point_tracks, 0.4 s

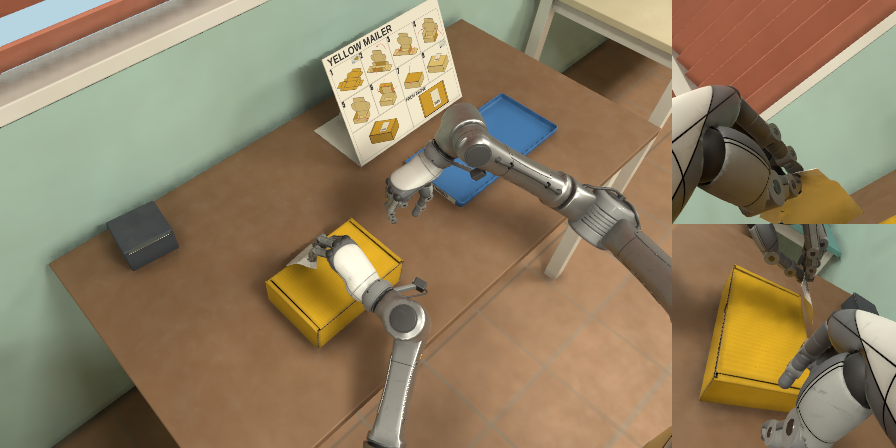R 150 -19 1230, -1 63 78, -94 26 -22, 20, tips 14 25 134, 16 76 135, 7 47 80, -11 44 71. L -24 53 1144, -58 -11 81, 41 82 40, 0, tips 17 -43 134, 25 -55 135, 7 -55 134, -12 -50 131. Base. Camera 1901, 0 -61 -79
0: (410.6, 175.8, 1.136)
1: (412.9, 211.8, 1.234)
2: (395.9, 216.6, 1.226)
3: (0.014, 0.025, 0.134)
4: (0.016, 0.076, 0.135)
5: (0.007, 0.047, 0.080)
6: (-0.011, 0.044, 0.071)
10: (359.6, 258.8, 1.047)
11: (324.9, 253.2, 1.148)
12: (320.7, 245.2, 1.140)
13: (0.017, -0.043, 0.134)
14: (0.025, -0.055, 0.135)
15: (0.007, -0.055, 0.134)
16: (-0.012, -0.050, 0.131)
base: (0.000, 0.000, 0.000)

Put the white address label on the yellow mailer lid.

0: (389.5, 174.4, 1.141)
1: (394.0, 209.4, 1.241)
2: (376.9, 214.6, 1.232)
4: (0.016, 0.077, 0.136)
10: (380.7, 255.4, 1.054)
11: (343.4, 249.8, 1.153)
12: (339.5, 241.9, 1.145)
13: (0.012, -0.055, 0.129)
14: (0.023, -0.048, 0.133)
15: (0.006, -0.051, 0.132)
